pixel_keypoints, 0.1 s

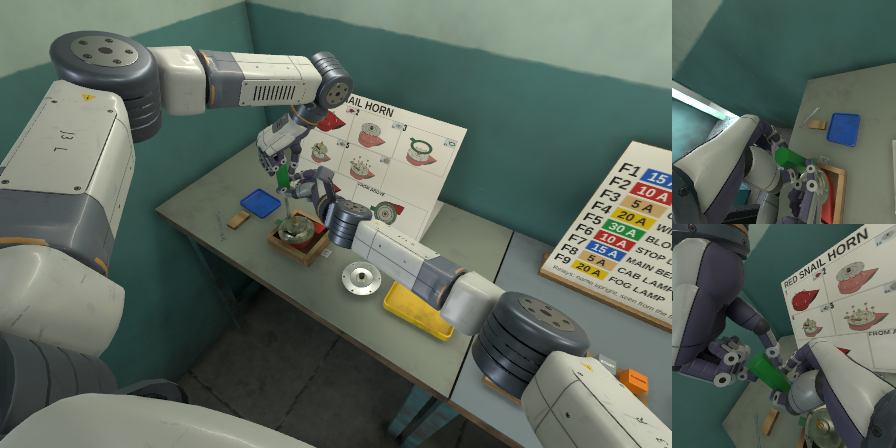R -115 -90 727, -89 -4 46, 36 -69 63, 12, tips 15 27 125, 15 66 126, 6 44 74, -10 41 66, -21 39 60. L -121 -119 696, 0 67 74, 99 -11 11, 16, tips 16 -25 124, 16 -69 125, 6 -45 63, -10 -43 56, -22 -42 51. Base. Head 24 48. Camera 645, 0 -67 -74

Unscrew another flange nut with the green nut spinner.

R495439500447444506452436495t500504498i500496498m500500499r500500500l500500500 L437344500455417501435419500t500506500i499494500m500500506r500502505l501502505 B500500500 E499500
